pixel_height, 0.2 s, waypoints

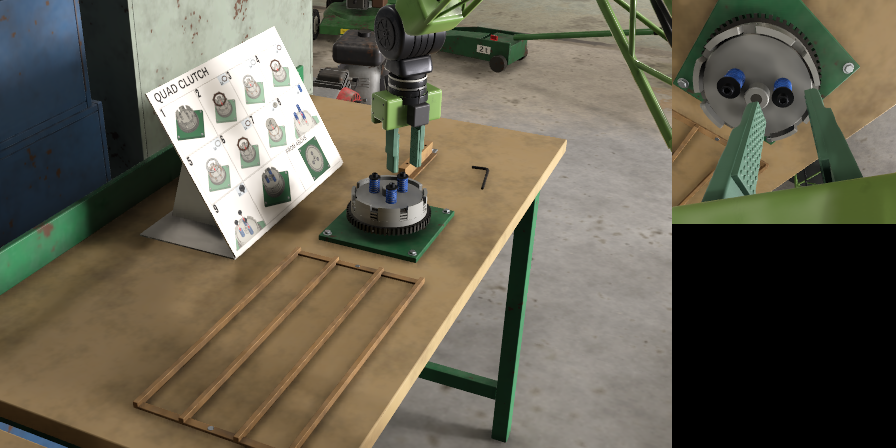R 120 657 1431, 0 100 0, 86 0 50, 36. Base. Camera 765, 0 47 88, 100 -1 0

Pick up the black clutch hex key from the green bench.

R416156118500514500524 B500500500
